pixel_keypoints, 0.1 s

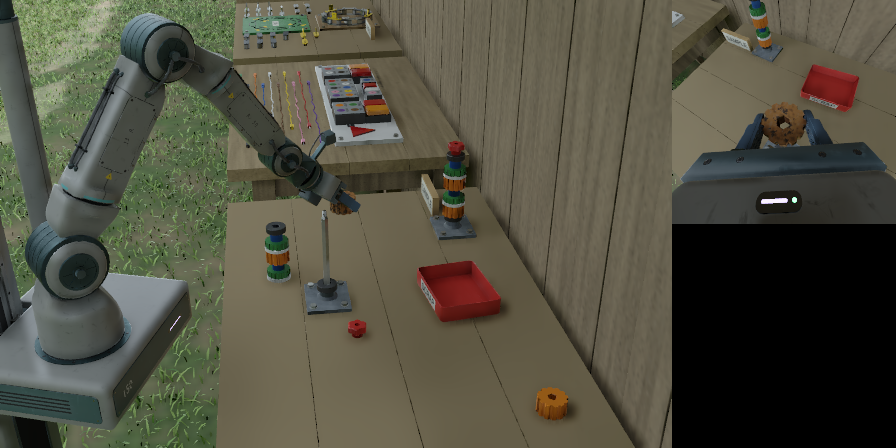R 18 -50 1747, 57 38 73, 65 34 -68, 55. Base. Camera 1006, -3 -89 -46

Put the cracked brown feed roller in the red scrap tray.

R499445506522473502541489505 B500500500
